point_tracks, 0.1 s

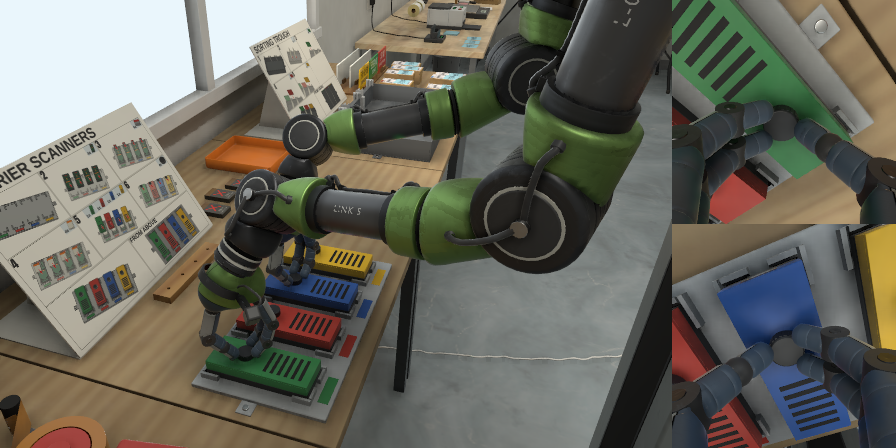R -75 87 958, 4 84 54, 55 -47 69, 14, tips 0 -16 145, 12 14 146, -12 16 147. L -136 180 803, 5 85 52, -91 25 -32, 14, tips 0 16 145, 12 -16 146, -12 -15 146. Base. Camera 623, 0 -86 -52
0: (286.5, 214.3, 0.893)
1: (286.4, 277.8, 0.946)
2: (298.1, 267.5, 0.969)
3: (0.000, -0.016, 0.145)
4: (0.012, 0.014, 0.146)
5: (-0.012, 0.016, 0.147)
10: (230.3, 280.7, 0.740)
11: (230.9, 349.6, 0.797)
12: (253.4, 342.2, 0.809)
13: (0.000, 0.016, 0.145)
14: (0.012, -0.016, 0.146)
15: (-0.012, -0.015, 0.146)
base: (0.000, 0.000, 0.000)

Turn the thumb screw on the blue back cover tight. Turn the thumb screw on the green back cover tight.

0: (287.8, 214.0, 0.896)
1: (287.6, 274.9, 0.954)
2: (297.8, 270.8, 0.963)
3: (0.000, -0.007, 0.142)
4: (0.012, 0.007, 0.144)
5: (-0.012, 0.008, 0.144)
10: (232.7, 280.4, 0.743)
11: (236.1, 346.2, 0.805)
12: (249.8, 345.7, 0.805)
13: (0.000, 0.008, 0.142)
14: (0.012, -0.008, 0.143)
15: (-0.012, -0.008, 0.143)
